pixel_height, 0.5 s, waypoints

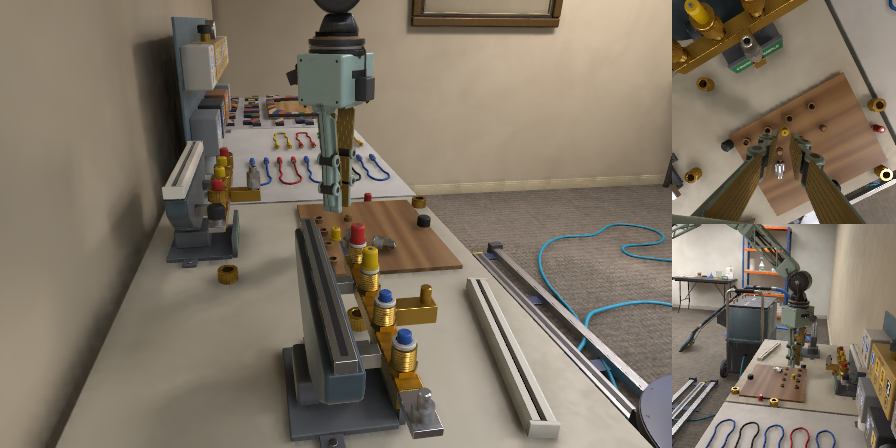R 5 286 802, 1 100 -1, 47 1 88, 24. Base. Camera 379, 0 39 92, 100 -1 0

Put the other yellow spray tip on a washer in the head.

R336207070502501502500 B500500500
